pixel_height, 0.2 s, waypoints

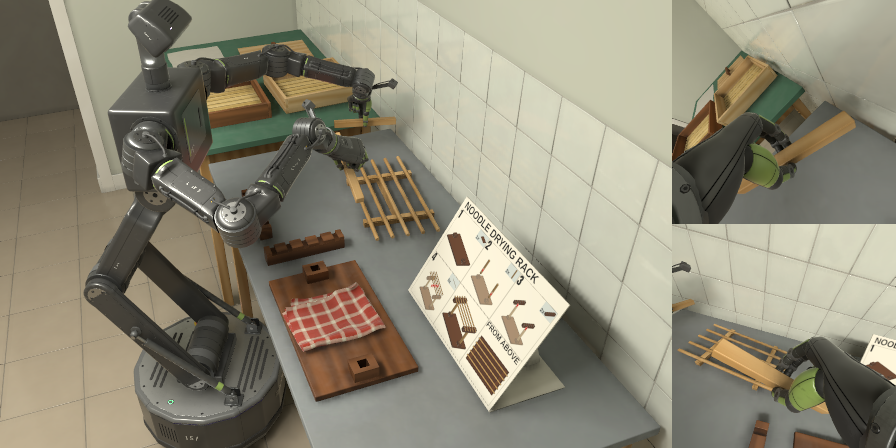R 2 896 1512, -4 91 42, 97 -6 22, 19, tips 14 29 125, 24 61 126, 6 63 126, -10 42 58, -21 41 53. L 65 1060 2088, 1 100 -1, 11 -1 -99, 18, tips 15 -29 124, 23 -62 126, 6 -62 125, -10 -42 56, -22 -42 51. Base. Camera 1166, -2 59 81, 100 3 0

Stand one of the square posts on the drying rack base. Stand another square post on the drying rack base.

R347164270500500500485t502507499i499495498m500498499r500500499l500500500 L363120108500500500485t501490497i499505498m500505498r500501501l500500500 B498479509
